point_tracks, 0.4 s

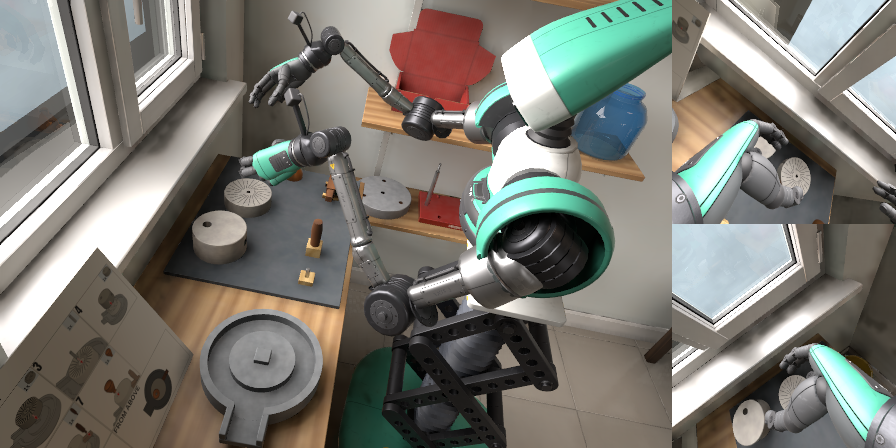R -179 -305 1154, -49 85 -20, -64 -19 74, 65, tips 15 7 124, 24 87 125, 6 87 125, -10 40 66, -22 39 60. L -161 -152 1021, -29 -22 93, 84 -52 14, 65, tips 15 -7 124, 24 -87 125, 6 -87 125, -10 -40 66, -21 -39 59. Base. Camera 849, 14 -75 -64
0: (287.3, 62.2, 1.178)
1: (272.0, 100.0, 1.123)
2: (254.0, 100.1, 1.186)
3: (0.015, 0.007, 0.124)
4: (0.024, 0.087, 0.125)
5: (0.006, 0.087, 0.125)
6: (-0.010, 0.040, 0.066)
7: (-0.022, 0.039, 0.060)
10: (270.4, 158.3, 0.909)
11: (278.3, 143.9, 1.027)
12: (244.7, 163.2, 1.015)
13: (0.015, -0.007, 0.124)
14: (0.024, -0.087, 0.125)
15: (0.006, -0.087, 0.125)
16: (-0.010, -0.040, 0.066)
17: (-0.021, -0.039, 0.059)
base: (0.000, 0.000, 0.000)

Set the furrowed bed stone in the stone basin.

0: (268.1, 84.2, 1.261)
1: (258.2, 120.6, 1.202)
2: (241.1, 122.8, 1.265)
3: (0.015, 0.006, 0.124)
5: (0.007, 0.087, 0.125)
7: (-0.021, 0.038, 0.060)
10: (273.5, 167.1, 1.002)
11: (272.3, 152.4, 1.118)
12: (247.0, 177.1, 1.103)
13: (0.015, -0.006, 0.124)
17: (-0.021, -0.039, 0.060)
